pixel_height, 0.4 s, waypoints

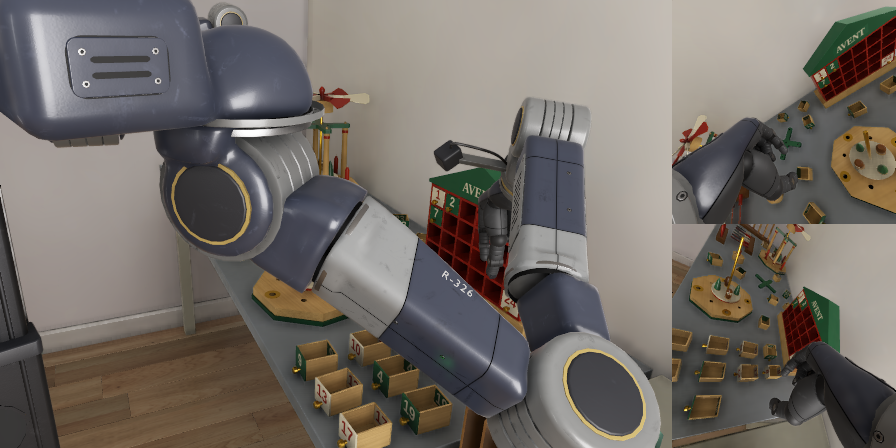R 228 314 676, 1 100 0, 8 0 100, 22, tips 15 21 124, 15 73 126, 7 43 74, -10 40 66, -21 39 59. L -103 223 1127, 0 100 0, -86 0 -51, 18, tips 15 -24 124, 15 -69 125, 6 -43 74, -10 -40 66, -22 -39 59. Base. Camera 568, 1 37 93, 100 -4 0

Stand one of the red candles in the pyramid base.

R488259255500500500501t500500500i501500499m500500500r500500500l500500500 L284126344500500500501t500500500i499500500m500499499r500500500l500499499 B531547527
